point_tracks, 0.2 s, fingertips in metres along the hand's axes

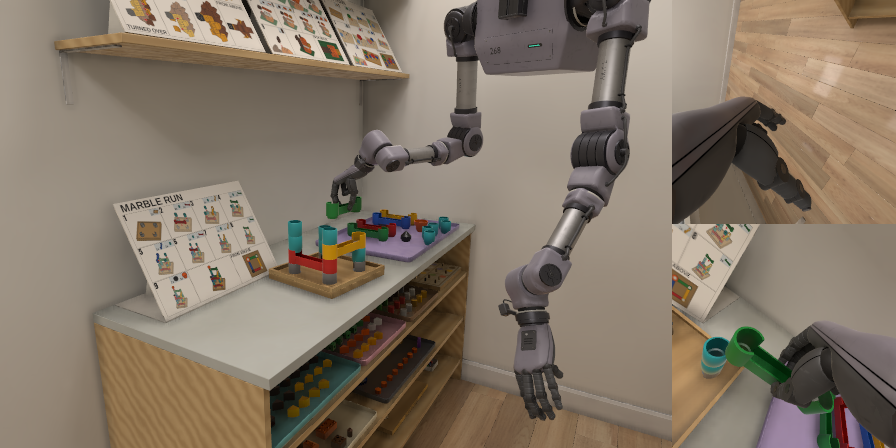R 28 -57 1497, 0 97 25, -83 -14 54, 22, tips 15 29 124, 22 66 125, 5 66 125, -12 43 56, -28 40 51. L 429 342 955, 53 84 9, 64 -47 60, 96, tips 15 12 123, 26 -105 124, 5 -106 125, -16 -106 122, -40 -102 103. Base. Camera 1224, 0 -97 -24
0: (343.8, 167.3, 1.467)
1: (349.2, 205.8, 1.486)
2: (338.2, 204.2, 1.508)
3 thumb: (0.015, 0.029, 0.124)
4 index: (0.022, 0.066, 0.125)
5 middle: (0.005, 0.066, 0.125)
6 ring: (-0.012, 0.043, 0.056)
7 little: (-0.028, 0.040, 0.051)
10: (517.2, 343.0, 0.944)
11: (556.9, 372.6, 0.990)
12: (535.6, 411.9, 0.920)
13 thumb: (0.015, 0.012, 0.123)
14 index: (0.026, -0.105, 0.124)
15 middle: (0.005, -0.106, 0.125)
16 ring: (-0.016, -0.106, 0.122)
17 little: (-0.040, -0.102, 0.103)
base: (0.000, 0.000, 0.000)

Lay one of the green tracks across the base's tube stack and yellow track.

0: (342.7, 167.0, 1.444)
1: (346.6, 205.6, 1.469)
2: (338.5, 205.0, 1.476)
3 thumb: (0.017, 0.048, 0.118)
4 index: (0.021, 0.056, 0.122)
5 middle: (0.005, 0.055, 0.121)
7 little: (-0.027, 0.040, 0.051)
10: (517.3, 343.1, 0.944)
11: (557.0, 372.7, 0.989)
12: (535.6, 412.0, 0.919)
